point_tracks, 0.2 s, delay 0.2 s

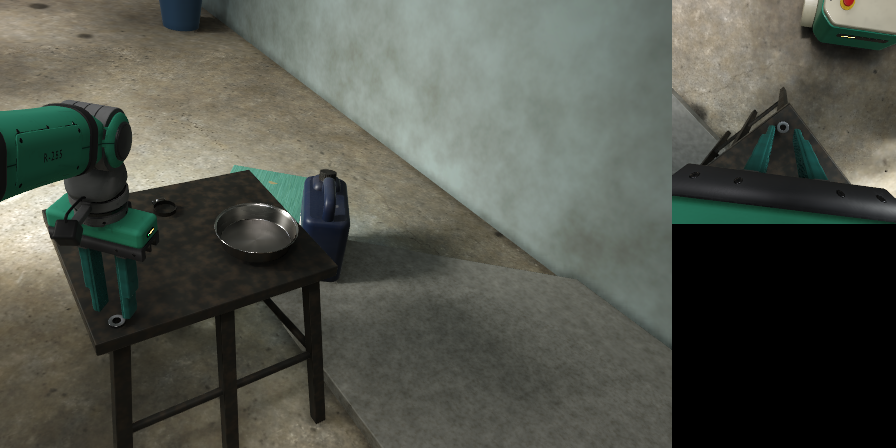R -321 116 787, -14 80 59, -97 -23 9, 34. Camera 1054, 15 -80 -58
0: (104.7, 238.4, 0.716)
1: (131.2, 307.5, 0.784)
2: (96.7, 298.3, 0.789)

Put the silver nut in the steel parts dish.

0: (88.9, 200.1, 0.742)
1: (119.3, 267.8, 0.814)
2: (90.7, 255.3, 0.827)
